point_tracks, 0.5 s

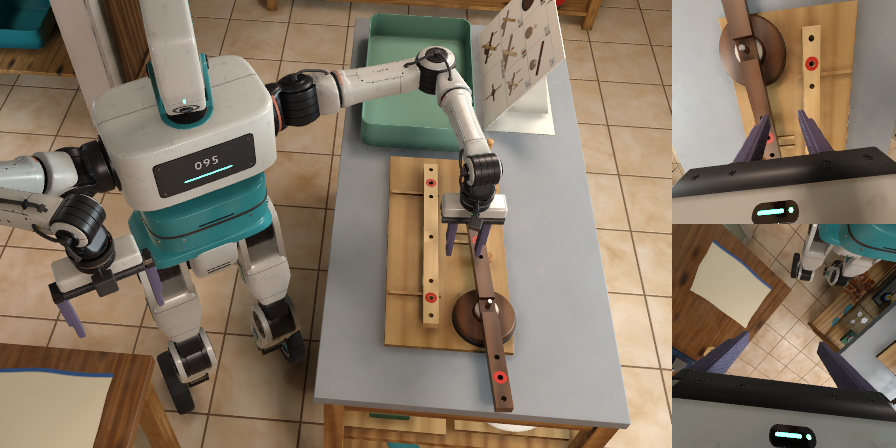R -374 153 1220, -1 61 79, 89 -35 29, 128. L 283 56 1571, 0 62 78, -100 -2 1, 52. Base. Camera 2225, 1 -61 -79
0: (101.4, 273.1, 1.126)
1: (76.2, 328.8, 1.199)
2: (159.9, 295.3, 1.242)
10: (470.7, 214.1, 1.477)
11: (446.1, 247.7, 1.572)
12: (478.6, 248.4, 1.571)
base: (0.000, 0.000, 0.000)

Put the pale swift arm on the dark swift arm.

0: (101.3, 272.8, 1.126)
1: (76.1, 328.7, 1.199)
2: (159.8, 295.2, 1.242)
10: (439.3, 183.0, 1.560)
11: (417.1, 215.8, 1.655)
12: (448.0, 217.7, 1.653)
